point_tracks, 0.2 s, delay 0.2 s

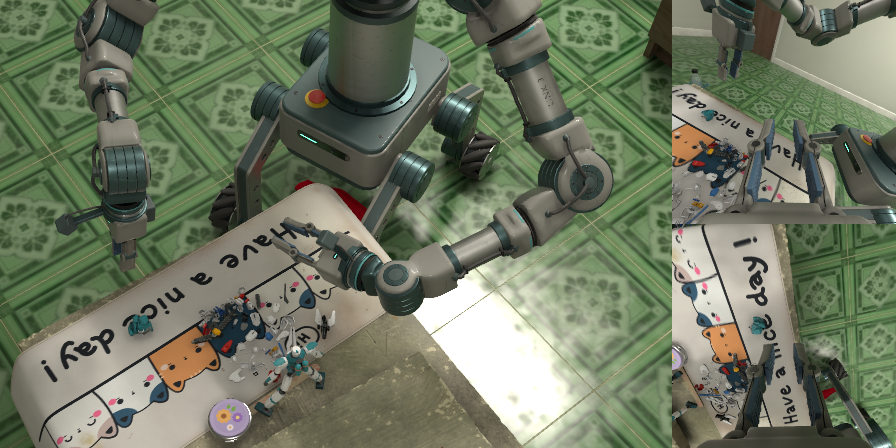R -352 51 1652, -17 60 78, -46 -75 48, 24. L -78 18 1613, -80 -36 48, 52 -82 24, 24. Camera 1554, 3 -56 -83
0: (123.1, 209.2, 1.559)
1: (127.3, 264.0, 1.641)
2: (117.8, 243.6, 1.663)
10: (346.5, 262.4, 1.555)
11: (294.1, 223.0, 1.618)
12: (279.7, 245.5, 1.608)

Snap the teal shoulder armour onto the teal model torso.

done
